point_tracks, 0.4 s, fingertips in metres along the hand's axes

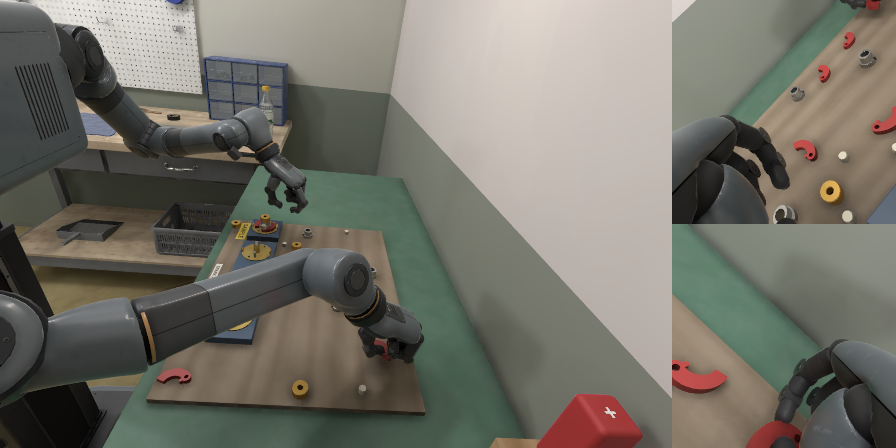R 91 227 573, -7 86 51, 99 -1 15, 3, tips 17 31 108, 25 56 109, 6 44 68, -13 40 60. L -126 -37 840, -10 86 50, -96 -21 17, 12, tips 17 -26 107, 26 -66 109, 6 -44 74, -13 -41 66. Base. Camera 512, 10 -86 -51
0: (398.5, 302.0, 0.512)
1: (380.7, 352.7, 0.571)
2: (393.3, 351.8, 0.575)
3 thumb: (0.017, 0.031, 0.108)
4 index: (0.025, 0.056, 0.109)
5 middle: (0.006, 0.044, 0.068)
6 ring: (-0.013, 0.040, 0.060)
10: (287.2, 164.4, 0.780)
11: (280.2, 207.3, 0.843)
12: (291.9, 209.8, 0.837)
13 thumb: (0.017, -0.026, 0.107)
14 index: (0.026, -0.066, 0.109)
15 middle: (0.006, -0.044, 0.074)
16 ring: (-0.013, -0.041, 0.066)
base: (0.000, 0.000, 0.000)

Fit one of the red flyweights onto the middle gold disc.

0: (342.9, 256.6, 0.541)
1: (332.5, 310.4, 0.598)
2: (342.0, 307.2, 0.606)
3 thumb: (0.018, 0.035, 0.106)
4 index: (0.025, 0.052, 0.107)
5 middle: (0.006, 0.044, 0.064)
6 ring: (-0.013, 0.041, 0.057)
10: (286.9, 164.2, 0.779)
11: (279.9, 207.2, 0.842)
12: (291.7, 209.7, 0.837)
13 thumb: (0.017, -0.026, 0.108)
16 ring: (-0.013, -0.040, 0.066)
